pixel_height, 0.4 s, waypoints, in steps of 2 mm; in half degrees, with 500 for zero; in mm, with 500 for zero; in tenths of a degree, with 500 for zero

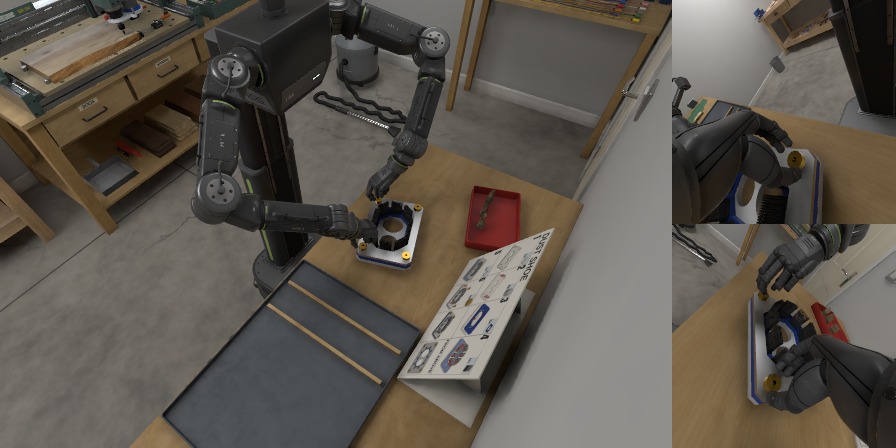R 27 952 703, -2 100 -2, 81 3 59, 28, tips 13 19 104, 20 60 106, 5 60 105, -8 34 52, -18 33 48. L 89 951 889, 2 100 1, 92 -2 39, 28, tips 13 -19 105, 20 -59 106, 5 -60 105, -8 -34 53, -18 -34 48. Base. Camera 1873, -4 78 63, 100 5 0

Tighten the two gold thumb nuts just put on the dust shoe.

R362240462503446498501t500500501i500501500m500501500r500500503l500499502 L378193461498445501499t500500500i500500500m500500500r500500502l500500501 B500500500
